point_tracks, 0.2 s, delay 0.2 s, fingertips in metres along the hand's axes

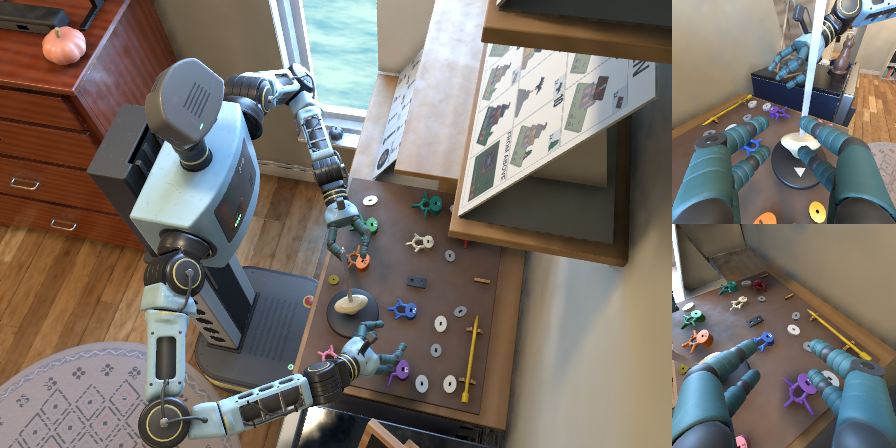R 114 265 1369, 64 -23 74, 67 64 -38, 54, tips 19 -35 131, 19 35 131, -19 35 131, -19 -35 131. L 43 75 1475, 29 93 -22, -96 28 -6, 30, tips 19 23 131, 19 -23 131, -19 -23 131, -19 23 131. Base. Camera 2257, -8 -50 -87
0: (352.8, 361.6, 1.280)
1: (374.2, 329.0, 1.383)
2: (397.1, 352.3, 1.355)
3 thumb: (0.019, -0.035, 0.131)
4 index: (0.019, 0.035, 0.131)
5 middle: (-0.019, 0.035, 0.131)
6 ring: (-0.019, -0.035, 0.131)
10: (338.3, 208.1, 1.501)
11: (342.8, 256.9, 1.473)
12: (362.5, 251.1, 1.476)
13 thumb: (0.019, 0.023, 0.131)
14 index: (0.019, -0.023, 0.131)
15 middle: (-0.019, -0.023, 0.131)
16 ring: (-0.019, 0.023, 0.131)
base: (0.000, 0.000, 0.000)

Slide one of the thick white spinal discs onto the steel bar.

0: (377.1, 357.6, 1.318)
1: (412.5, 341.5, 1.406)
2: (422.1, 372.3, 1.370)
10: (355.4, 206.2, 1.522)
11: (358.3, 254.3, 1.538)
12: (377.2, 248.8, 1.541)
15 middle: (-0.019, -0.024, 0.131)
